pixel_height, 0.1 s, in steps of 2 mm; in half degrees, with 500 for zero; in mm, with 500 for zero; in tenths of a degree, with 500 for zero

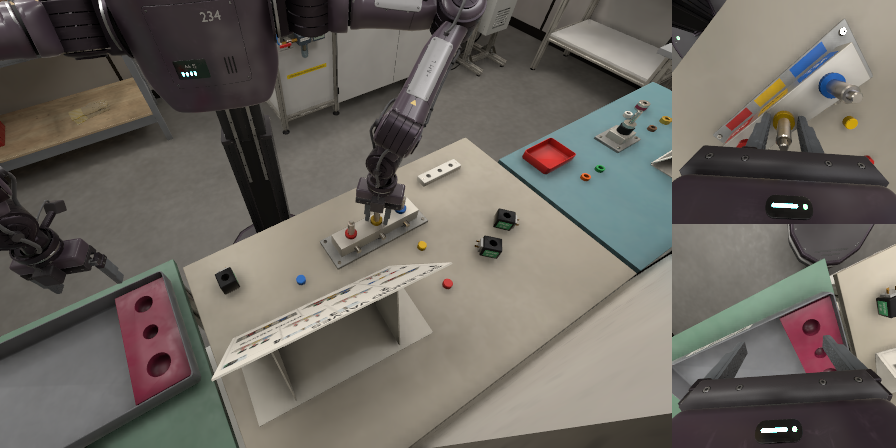R -529 618 302, 0 100 0, 98 0 18, 110. L 95 703 524, 0 100 0, 97 0 -25, 38. Base. Camera 1620, -2 81 58, 100 2 0

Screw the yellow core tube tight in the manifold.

R086281501 L376217459500501500462 B500500500
